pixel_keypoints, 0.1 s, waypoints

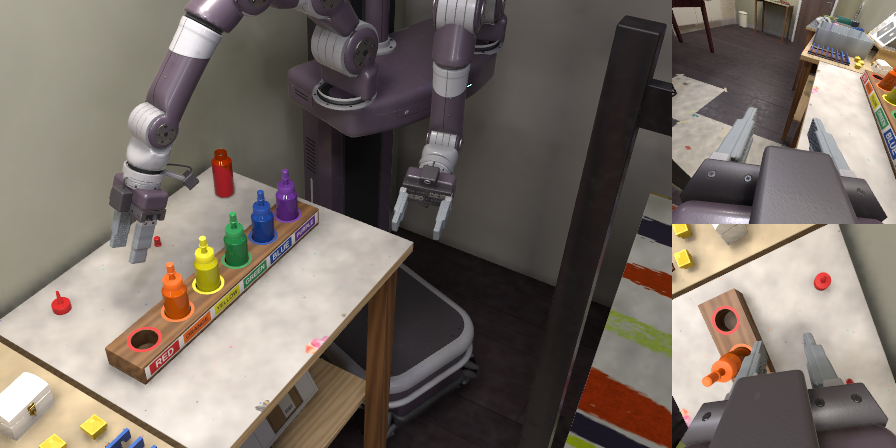R -358 41 1345, -28 90 35, -70 -44 56, 50. L 150 5 1456, -31 77 -55, -95 -21 25, 68. Base. Camera 997, 0 -79 -62

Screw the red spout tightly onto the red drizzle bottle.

R279455507276563506256535506 L595431500556495500602509500 B500500500
